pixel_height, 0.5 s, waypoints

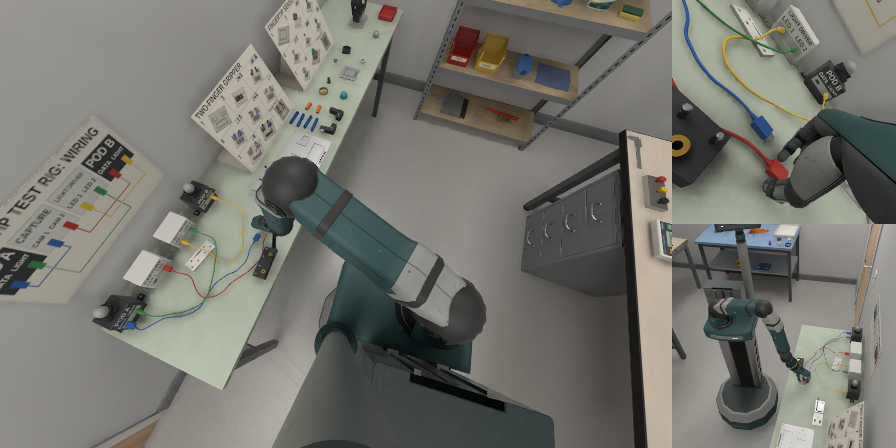R -266 878 320, 6 99 15, -93 0 37, 15, tips 15 25 124, 15 67 125, 6 43 74. Base. Camera 894, 0 93 36, 100 0 0

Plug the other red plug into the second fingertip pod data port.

R268228014500500500495t500504500i500498500m500500500 B500500500
